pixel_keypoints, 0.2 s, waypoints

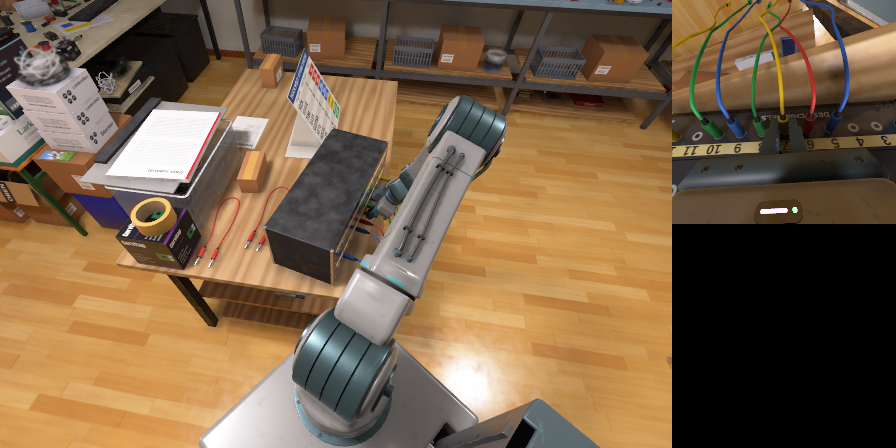R 112 -34 1050, -45 39 80, -37 74 -56, 12. Base. Head -44 52. Camera 1615, 0 -62 -79

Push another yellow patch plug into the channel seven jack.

R557457499535479496534486503
